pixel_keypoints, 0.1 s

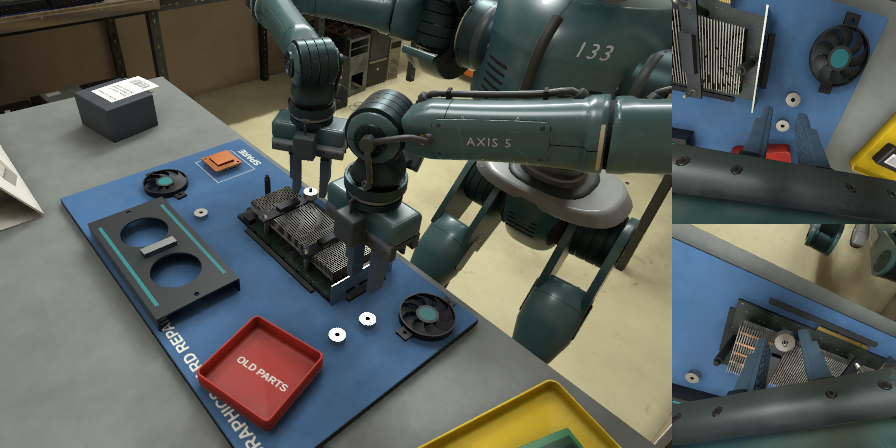R -42 -61 822, -5 77 63, 97 18 -15, 34. L 37 64 640, -5 78 62, 65 50 -58, 27. Base. Camera 544, 5 -78 -63

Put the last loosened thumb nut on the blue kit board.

R475340497463430509485450485 L536459500
